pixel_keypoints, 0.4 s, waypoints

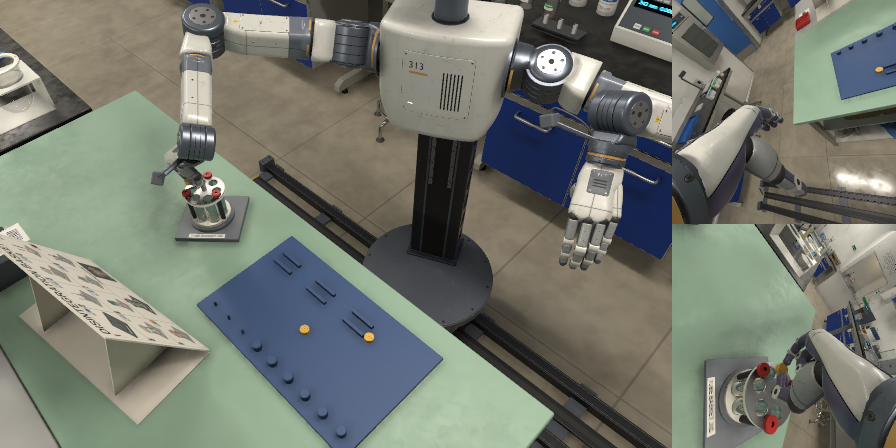R -346 -102 1306, 12 53 84, -75 -50 43, 6, tips 18 31 106, 18 61 108, 7 45 62, -10 42 56, -22 42 51. L 415 20 966, 6 67 74, 37 -70 61, 96, tips 15 12 123, 21 -105 124, 4 -107 125, -13 -106 122, -28 -105 102. Base. Camera 1008, -6 -67 -74

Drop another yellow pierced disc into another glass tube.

R338389504359441505353435502t500505497i501493496m500500500r500500500l501499501 L752443500t500500500m500499500r500501500l500500500 B500500500
